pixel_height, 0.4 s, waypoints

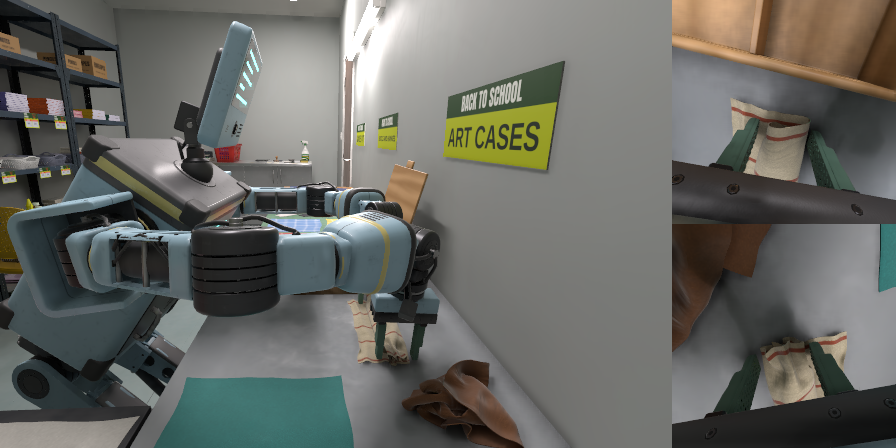R 119 380 575, -6 100 5, -100 -6 -7, 56. L 100 380 794, -6 100 -1, 100 6 7, 55. Base. Camera 398, 0 23 97, 100 -2 0

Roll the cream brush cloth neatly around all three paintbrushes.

R396350019500500500460 L373297019500500500460 B500500500
